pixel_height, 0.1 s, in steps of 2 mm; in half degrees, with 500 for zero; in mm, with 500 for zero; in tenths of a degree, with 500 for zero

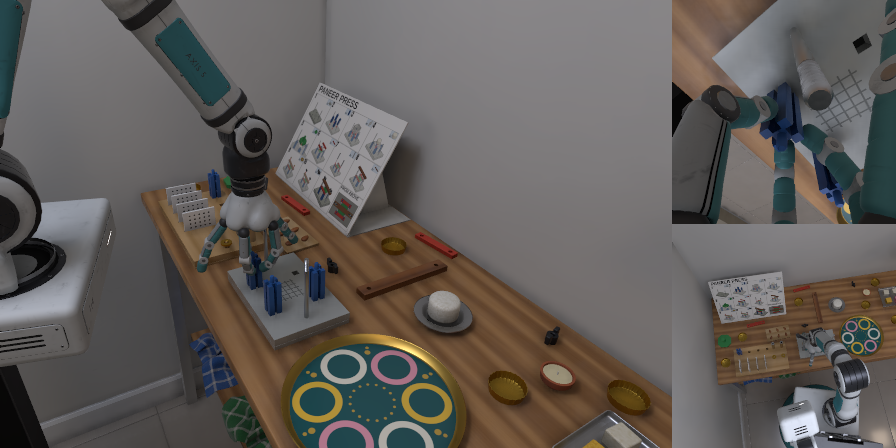R -140 513 762, 0 100 0, 51 0 -86, 26, tips 0 -22 146, 100 -32 140, 12 17 146, -12 17 147, -89 -29 145. Base. Camera 1416, 2 49 87, 100 -3 0

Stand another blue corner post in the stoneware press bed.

R252258454500500500515t500490500i507498495m505507500r494507500l489496494 B500500500
